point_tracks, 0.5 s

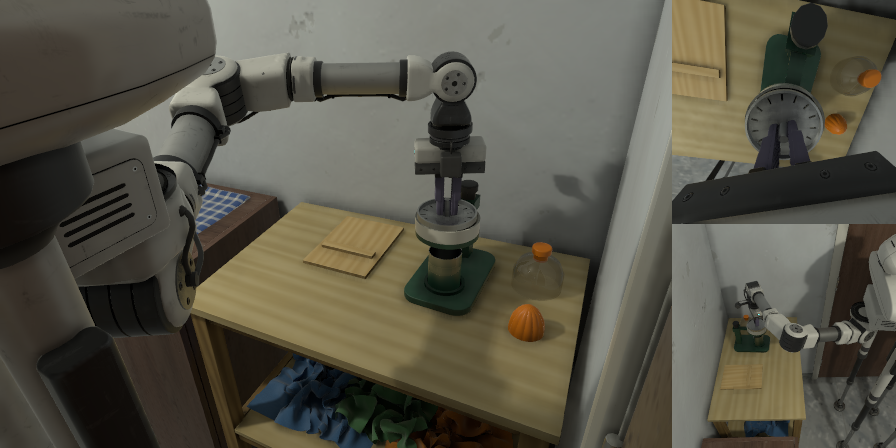R 194 -30 848, 8 86 50, 99 -1 -14, 13. Base. Camera 593, -7 -86 -50
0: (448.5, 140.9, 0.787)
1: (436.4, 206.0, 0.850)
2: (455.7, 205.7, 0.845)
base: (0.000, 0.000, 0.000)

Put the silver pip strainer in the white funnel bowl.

0: (447.9, 151.7, 0.796)
1: (438.1, 215.3, 0.859)
2: (453.2, 215.1, 0.855)
